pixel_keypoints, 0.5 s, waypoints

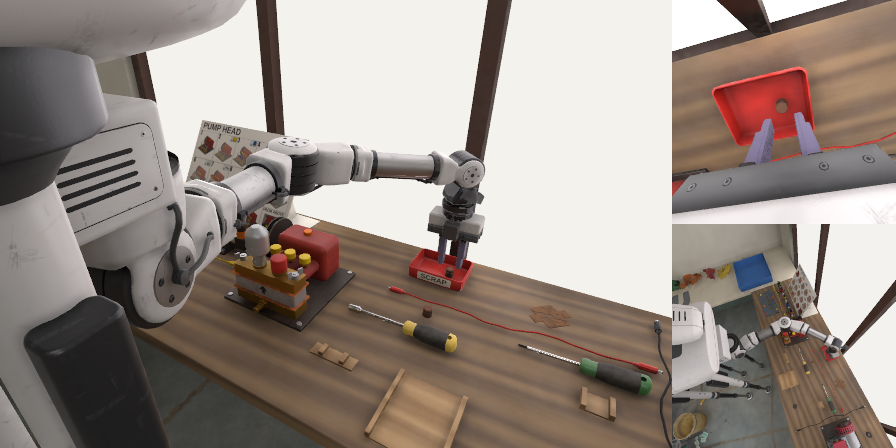R 266 84 930, 1 88 47, 86 24 -46, 30. Base. Camera 567, 0 -88 -47

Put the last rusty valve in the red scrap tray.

R603517381585585390608597387 B500500500
